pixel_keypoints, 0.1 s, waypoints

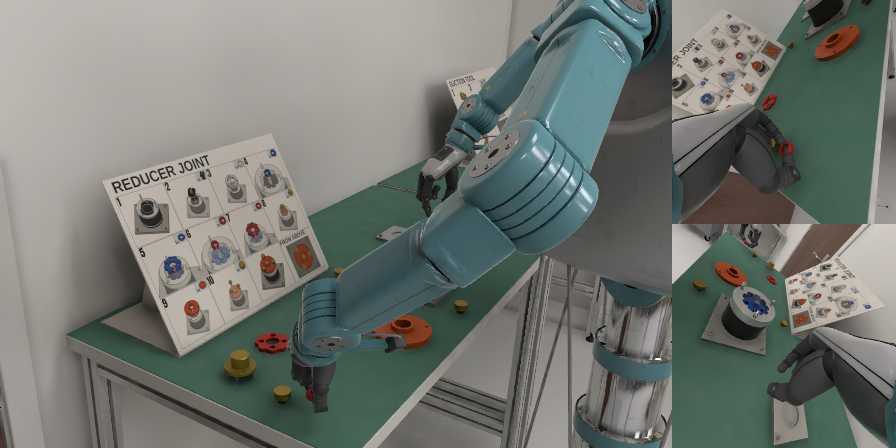R 215 -32 1460, -3 93 35, -88 15 -45, 10, tips 16 29 124, 15 65 126, 7 43 74. L -35 244 942, -4 92 38, 34 37 -86, 8, tips 18 -30 106, 18 -62 108, 6 -44 66. Base. Camera 589, 3 -93 -36

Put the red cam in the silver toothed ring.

R602396500606475501591478499t500499500i500501499m500500500 L477644498476763501471748496t500499499i500504498m500500500 B500500500
